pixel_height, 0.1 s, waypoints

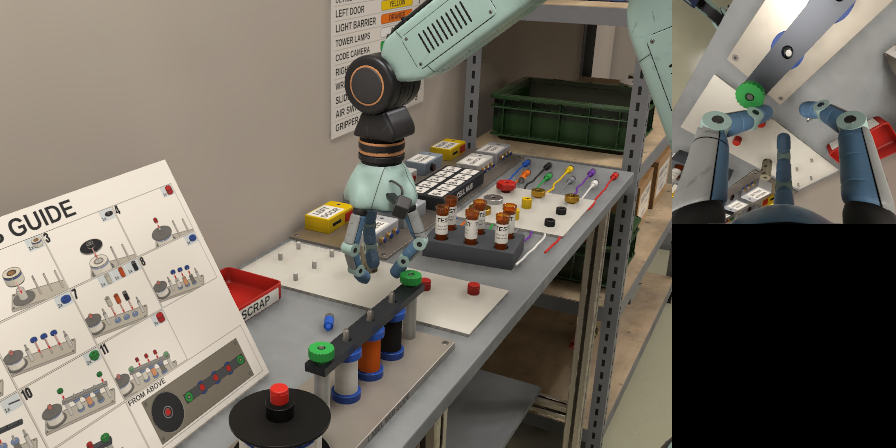R 58 436 994, 0 100 -1, -96 0 28, 38, tips 0 -23 145, 25 14 146, -25 14 146. Base. Camera 543, 0 35 94, 100 0 0

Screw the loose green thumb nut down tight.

R385265107500500500501t500498501i500501500m500500500 B500500500
